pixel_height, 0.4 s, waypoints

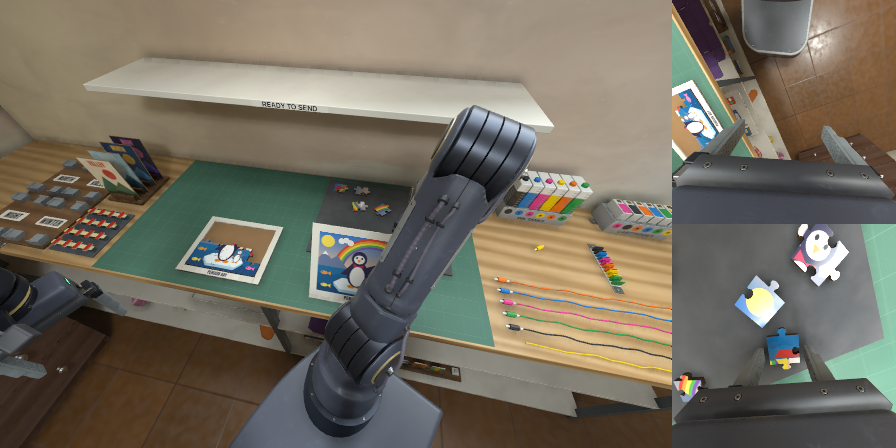R 223 642 455, 0 100 0, 84 0 -54, 56. L -426 435 130, 0 100 0, -60 0 -80, 110. Base. Head -53 49. Camera 674, 0 75 66, 100 0 0

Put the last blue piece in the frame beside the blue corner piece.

R405250024500500500460 L079336240500500500500 B500500500
